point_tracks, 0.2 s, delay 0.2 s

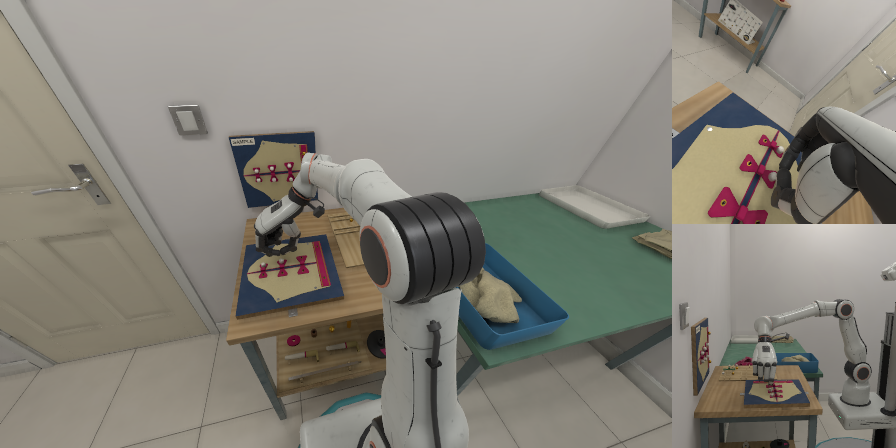R -175 96 707, 0 80 60, -98 13 -17, 0, tips 25 56 154, 27 74 155, 10 62 98, -14 58 87, -31 57 79. Base. Head -14 37. Camera 553, 0 -80 -60
0: (273.0, 222.8, 0.635)
1: (282.7, 252.8, 0.708)
2: (276.2, 253.8, 0.705)
3: (0.025, 0.056, 0.154)
4: (0.027, 0.074, 0.155)
5: (0.010, 0.062, 0.098)
6: (-0.014, 0.058, 0.087)
7: (-0.031, 0.057, 0.079)
base: (0.000, 0.000, 0.000)
head: (-0.238, 0.638)

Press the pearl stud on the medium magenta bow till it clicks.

0: (273.3, 223.5, 0.636)
1: (282.9, 253.4, 0.710)
2: (276.4, 254.4, 0.706)
3: (0.025, 0.061, 0.153)
4: (0.027, 0.071, 0.154)
5: (0.010, 0.063, 0.094)
6: (-0.014, 0.060, 0.083)
7: (-0.030, 0.058, 0.076)
